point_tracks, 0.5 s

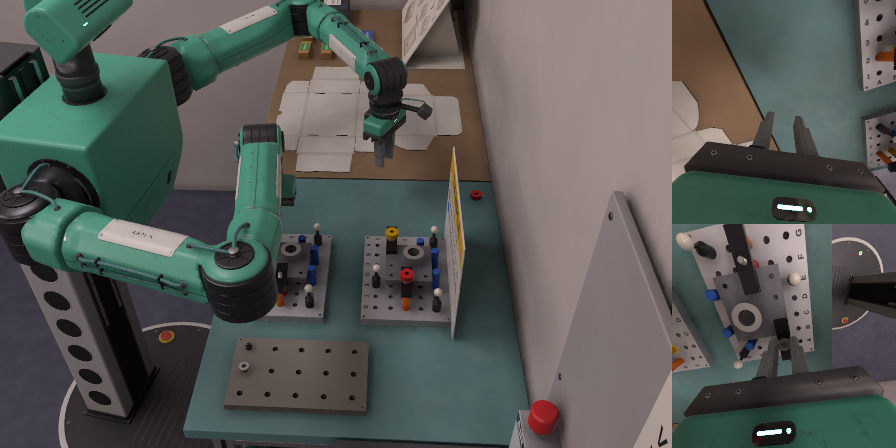R -135 5 1403, 2 76 65, -100 -3 7, 18. L 111 -153 1549, 3 75 66, -56 56 -61, 29. Camera 1886, -3 -75 -66
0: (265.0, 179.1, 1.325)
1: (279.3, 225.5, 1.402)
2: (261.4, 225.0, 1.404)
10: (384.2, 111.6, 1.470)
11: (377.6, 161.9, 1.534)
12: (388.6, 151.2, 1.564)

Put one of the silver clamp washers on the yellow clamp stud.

0: (266.0, 178.9, 1.333)
1: (276.3, 224.6, 1.411)
2: (266.8, 224.4, 1.413)
10: (384.0, 111.7, 1.469)
11: (377.5, 162.0, 1.533)
12: (388.5, 151.3, 1.563)
